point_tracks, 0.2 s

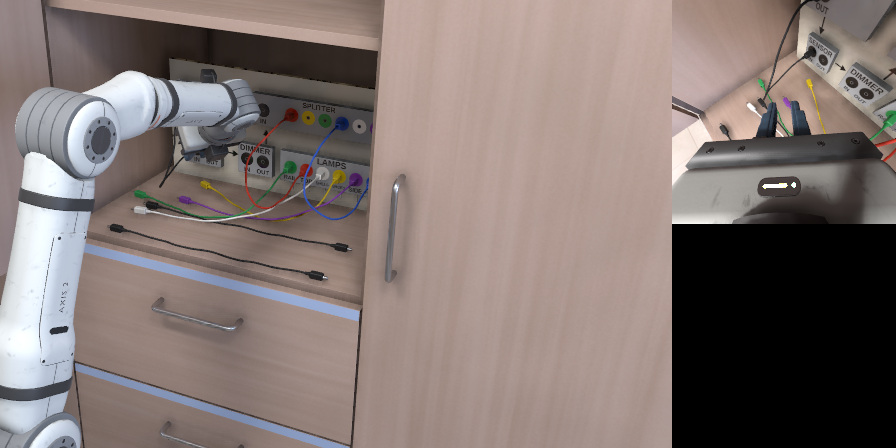R -262 -133 1461, -43 26 86, 84 -22 49, 20. Base. Camera 655, 5 -90 -43
0: (214.0, 127.9, 1.358)
1: (184.7, 153.3, 1.451)
2: (204.6, 149.7, 1.471)
base: (0.000, 0.000, 0.000)

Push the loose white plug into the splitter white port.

0: (207.0, 139.2, 1.367)
1: (171.2, 167.0, 1.449)
2: (189.4, 161.9, 1.474)
